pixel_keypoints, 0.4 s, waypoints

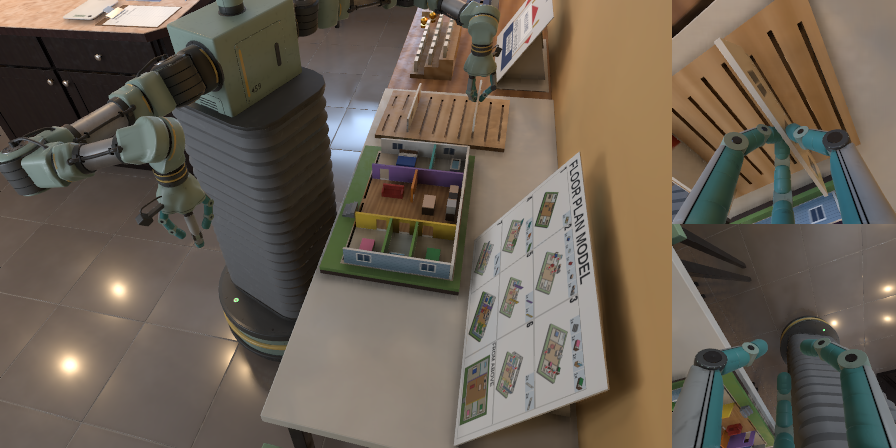R -297 18 1036, 7 71 70, -46 -60 65, 44, tips 0 -30 147, 26 15 147, -26 15 147. L 444 -397 1545, 12 71 69, 95 12 -29, 1, tips 0 10 145, 5 -6 143, -5 -6 143. Base. Camera 928, -8 -71 -70

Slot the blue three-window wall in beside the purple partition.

R342447500363527498354497502t500500500i500500500m500500500 L624246451630304452616302456t500477485i476516478m524516478 B500500500
